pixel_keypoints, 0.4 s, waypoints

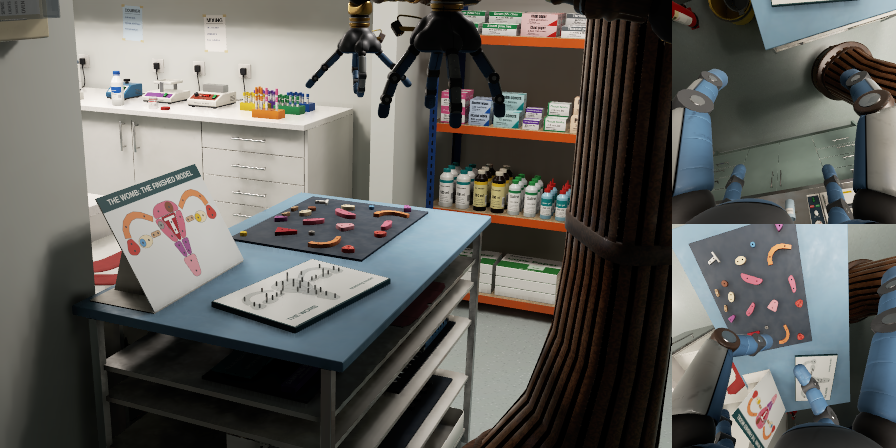R 67 -395 2461, 0 96 29, 11 29 -95, 50, tips 0 -36 179, 146 0 158, 0 35 178, -146 0 158. L 199 -215 1568, -1 96 29, -10 -29 95, 195, tips 0 110 179, 110 0 179, 0 -110 179, -110 0 179. Base. Camera 774, 1 -96 -29

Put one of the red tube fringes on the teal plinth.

R522237500520296500523301500t500500499i501500499m500500500r499500499 L607231501593315501617341500 B513502537
